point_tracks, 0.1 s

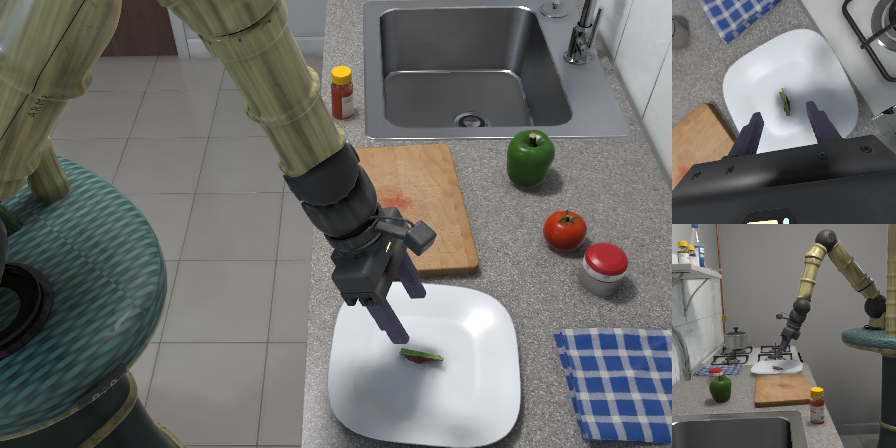R 85 105 811, 45 73 52, -36 68 -64, 60. Camera 760, -3 -69 -72
0: (363.1, 239.1, 0.749)
1: (415.2, 285.6, 0.837)
2: (395.4, 336.6, 0.786)

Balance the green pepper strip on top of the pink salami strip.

0: (355.1, 224.1, 0.737)
1: (406.2, 270.1, 0.831)
2: (382.9, 327.1, 0.774)
